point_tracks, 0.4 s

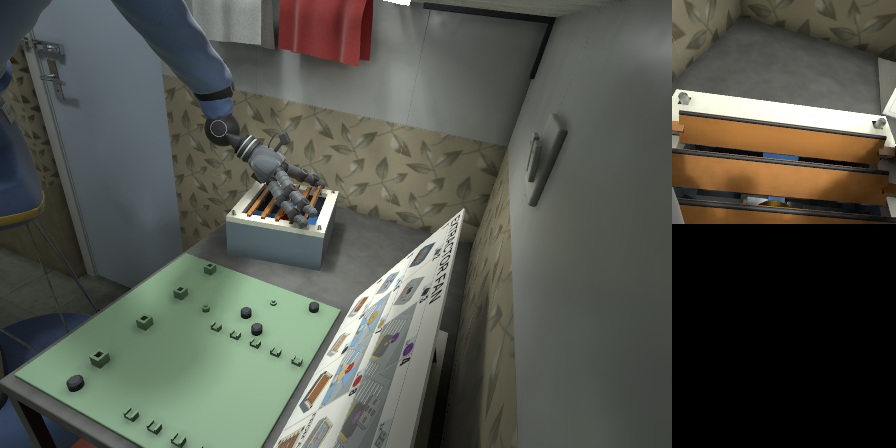R -51 -58 889, 78 59 18, -11 42 -90, 152, tips 0 -106 168, 15 101 171, -15 106 169. Base. Camera 521, 11 -86 -50
0: (272.9, 167.5, 0.867)
1: (319.1, 186.7, 0.966)
2: (307.4, 213.0, 0.811)
3: (0.000, -0.106, 0.168)
4: (0.015, 0.101, 0.171)
5: (-0.015, 0.106, 0.169)
base: (0.000, 0.000, 0.000)

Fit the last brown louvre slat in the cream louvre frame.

0: (279.3, 162.9, 0.858)
1: (319.5, 187.7, 0.967)
2: (309.1, 214.6, 0.812)
3: (0.000, -0.103, 0.169)
5: (-0.015, 0.103, 0.171)
